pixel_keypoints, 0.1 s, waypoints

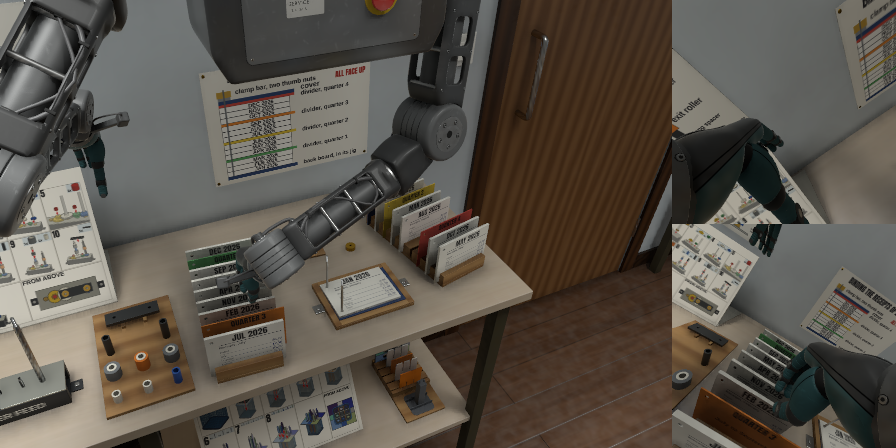R -163 128 1095, -10 73 68, -33 -67 67, 13, tips 15 33 124, 24 61 125, 6 60 125, -10 41 66. L -464 -95 1135, 0 79 61, 39 56 -73, 96, tips 15 12 123, 21 -106 124, 4 -106 125, -13 -107 122. Base. Camera 915, 0 -79 -61

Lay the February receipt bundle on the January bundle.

R414535500415609502412593499t500501500i500499500m500500500r500500500 L249345501268450501262405501 B500500500
